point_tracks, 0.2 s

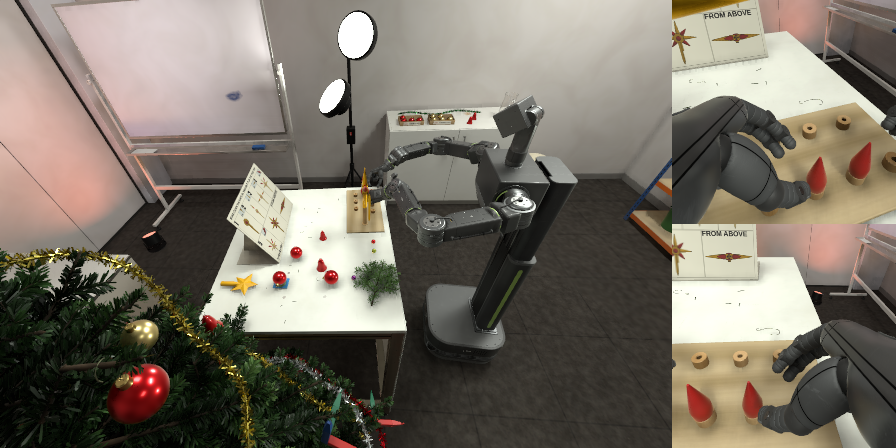R 201 -208 1484, -21 97 11, -91 -23 35, 32, tips 12 17 105, 20 61 106, 6 62 105, -8 33 55, -18 33 50. L 187 -131 1399, 5 18 98, 100 -6 -4, 31, tips 13 -17 105, 20 -61 105, 5 -61 105, -8 -33 55, -18 -33 50. Base. Camera 1916, -7 -75 -66
0: (377.9, 161.2, 1.471)
1: (377.5, 184.7, 1.475)
2: (368.2, 182.9, 1.493)
3: (0.012, 0.017, 0.105)
4: (0.020, 0.061, 0.106)
5: (0.006, 0.062, 0.105)
6: (-0.008, 0.033, 0.055)
7: (-0.018, 0.033, 0.050)
10: (374.5, 189.6, 1.281)
11: (377.5, 196.5, 1.398)
12: (367.3, 197.1, 1.400)
13: (0.013, -0.017, 0.105)
14: (0.020, -0.061, 0.105)
15: (0.005, -0.061, 0.105)
16: (-0.008, -0.033, 0.055)
17: (-0.018, -0.033, 0.050)
base: (0.000, 0.000, 0.000)

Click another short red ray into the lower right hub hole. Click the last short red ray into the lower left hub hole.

0: (376.7, 165.6, 1.474)
1: (376.4, 189.0, 1.479)
2: (367.1, 187.2, 1.497)
3: (0.012, 0.017, 0.104)
4: (0.020, 0.061, 0.105)
7: (-0.018, 0.033, 0.049)
10: (374.0, 191.2, 1.305)
11: (376.9, 197.8, 1.422)
12: (366.7, 198.4, 1.423)
14: (0.020, -0.060, 0.105)
17: (-0.018, -0.033, 0.049)
